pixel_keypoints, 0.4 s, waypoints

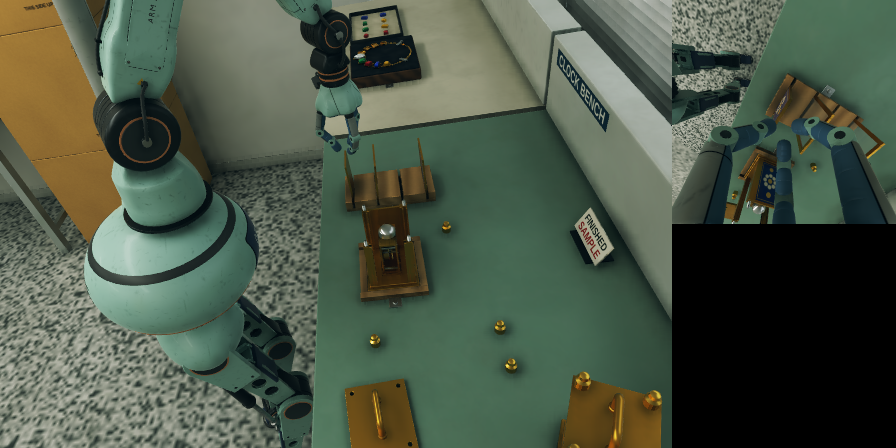R 22 -172 1094, 16 73 66, 99 -11 -12, 21, tips 0 -19 147, 16 9 146, -16 9 147. Base. Camera 755, -17 -73 -66

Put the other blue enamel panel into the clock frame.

R500309503499385504521381504t500500500i500500500m500500500 B500500500
